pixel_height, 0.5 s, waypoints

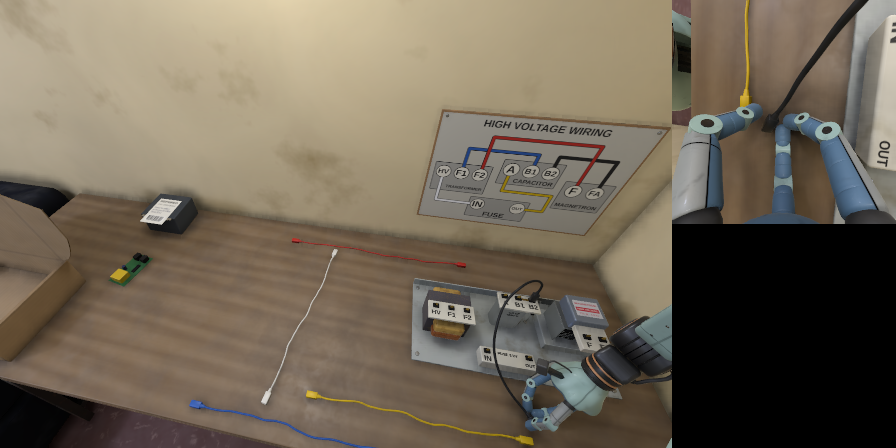R 411 730 193, -44 88 -15, 55 40 73, 18, tips 0 -36 147, 7 3 146, -6 2 145. Base. Head 3 44. Camera 744, 0 70 72, 100 0 0

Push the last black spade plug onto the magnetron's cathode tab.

R532411013500500500491t500507499i496499500m502500501 B500500500 E500501
